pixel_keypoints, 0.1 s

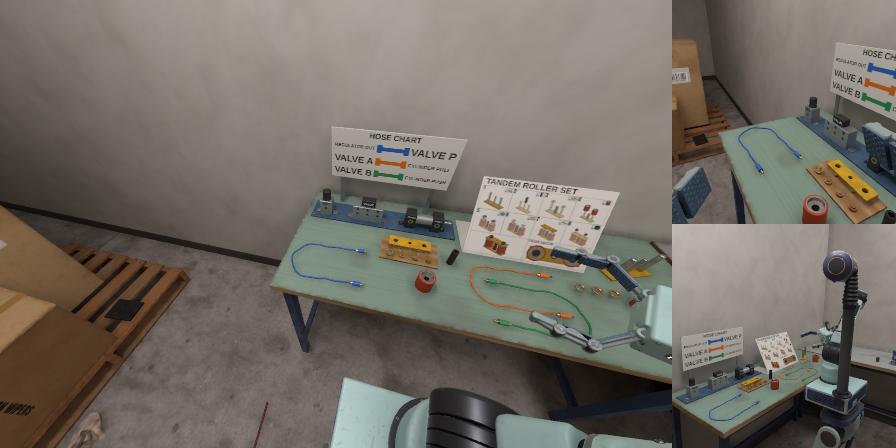R 394 108 428, -73 -30 62, 59 -73 34, 138. Base. Head 14 45. Camera 717, 0 -71 -70

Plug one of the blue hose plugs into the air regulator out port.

R775610580683640549689530551 B500500500 E500500
